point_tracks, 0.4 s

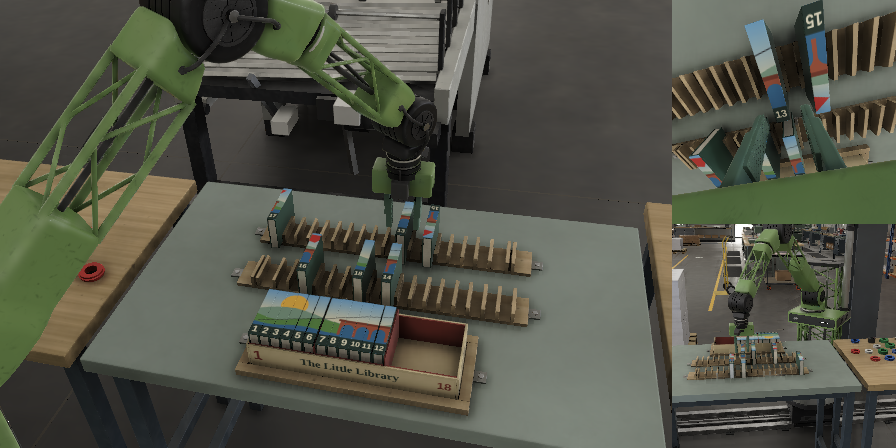R 133 3 1356, 5 79 61, 97 11 -23, 42. Base. Camera 933, -6 -79 -61
0: (402.5, 173.4, 1.283)
1: (386.6, 222.5, 1.363)
2: (417.9, 226.1, 1.349)
base: (0.000, 0.000, 0.000)

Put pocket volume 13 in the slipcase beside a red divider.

0: (404.9, 161.6, 1.316)
1: (389.4, 210.1, 1.397)
2: (420.0, 213.5, 1.382)
